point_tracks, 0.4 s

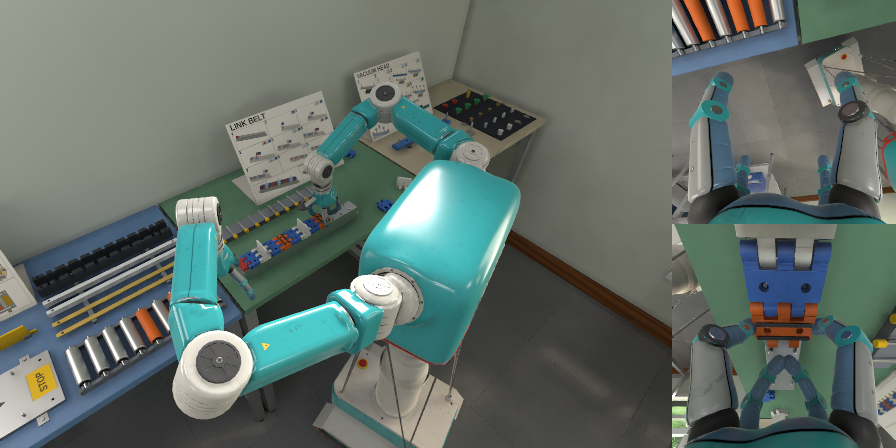R -28 -34 1299, 11 62 78, 5 -78 62, 37, tips 0 -44 123, 43 0 123, 0 7 113, -6 0 113. L -253 139 853, -2 72 70, 28 -66 69, 126, tips 0 73 123, 73 0 123, 0 -73 123, -73 0 123. Base. Camera 951, 2 -72 -70
0: (321.9, 188.1, 1.206)
1: (326.1, 219.5, 1.281)
2: (327.2, 206.4, 1.317)
3: (0.000, -0.044, 0.123)
4: (0.043, 0.000, 0.123)
5: (0.000, 0.007, 0.113)
6: (-0.006, 0.000, 0.113)
10: (209.0, 249.8, 0.769)
11: (235.3, 262.0, 0.903)
12: (202.7, 313.7, 0.802)
13: (0.000, 0.073, 0.123)
14: (0.073, 0.000, 0.123)
15: (0.000, -0.073, 0.123)
16: (-0.073, 0.000, 0.123)
base: (0.000, 0.000, 0.000)

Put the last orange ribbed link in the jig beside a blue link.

0: (322.0, 188.0, 1.205)
1: (326.2, 219.8, 1.279)
2: (327.3, 205.9, 1.317)
3: (0.000, -0.047, 0.123)
4: (0.046, 0.000, 0.123)
5: (0.000, 0.009, 0.113)
6: (-0.009, 0.000, 0.113)
10: (209.0, 249.8, 0.769)
11: (235.4, 262.0, 0.903)
12: (202.8, 313.8, 0.802)
